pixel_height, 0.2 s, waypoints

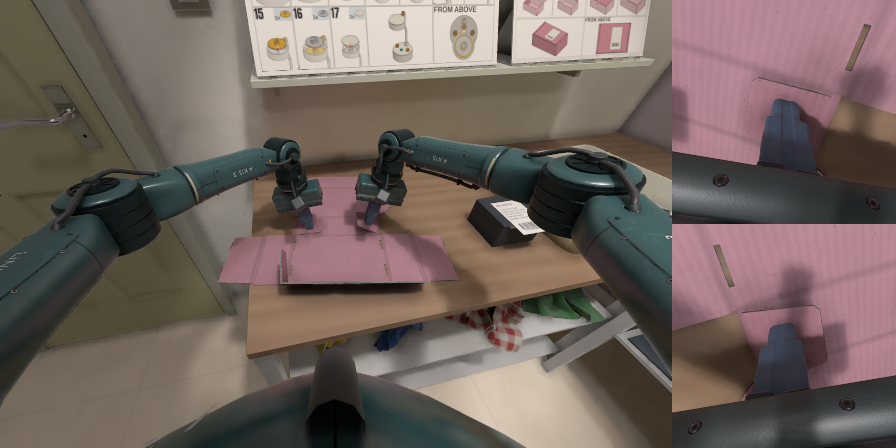R 87 437 487, -19 98 0, -98 -19 -1, 0. L -71 452 486, 20 98 1, -98 20 -3, 0. Base. Head 0 43. Camera 472, 0 68 73, 100 0 0

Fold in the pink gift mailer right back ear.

R365223020500500501501 L309225012500500500500 B500500500
